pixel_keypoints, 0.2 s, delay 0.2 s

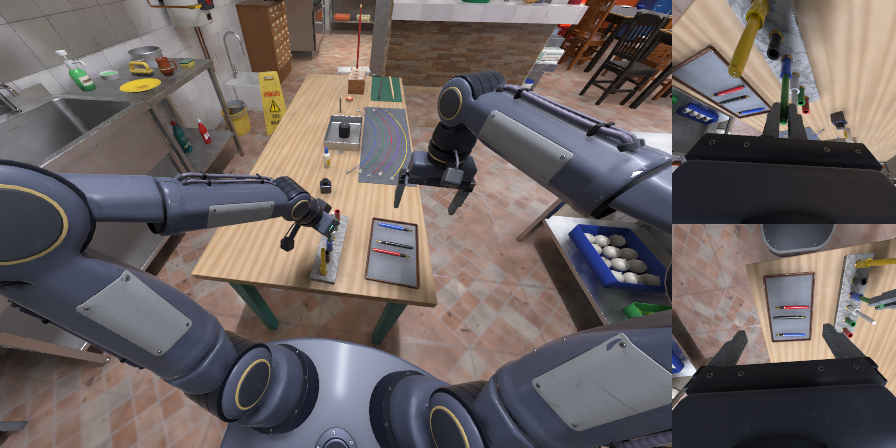R 199 -42 504, 0 63 77, -98 -14 11, 110. L -21 8 640, 32 26 91, -76 -50 41, 10. Camera 638, 0 -63 -77

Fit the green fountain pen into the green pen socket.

R606403499617476499558465499 L469456442486478449491483455
